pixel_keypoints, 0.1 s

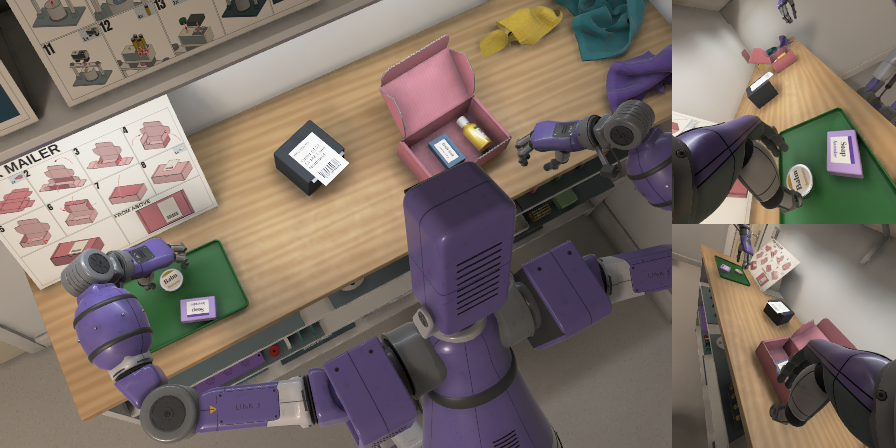R 415 -128 1338, -1 36 93, -93 -35 12, 31, tips 15 24 124, 23 70 125, 6 70 125, -10 40 67. L -352 103 1345, -1 37 93, -74 63 -25, 60, tips 15 -9 124, 24 -85 126, 6 -85 125, -10 -40 66. Base. Camera 1367, 1 -36 -93

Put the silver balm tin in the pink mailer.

R717364500711413500686399500t500500500m500500500r500500500 L320552522317598519350559520t500504500i500496500m500497500r500500500 B500500500
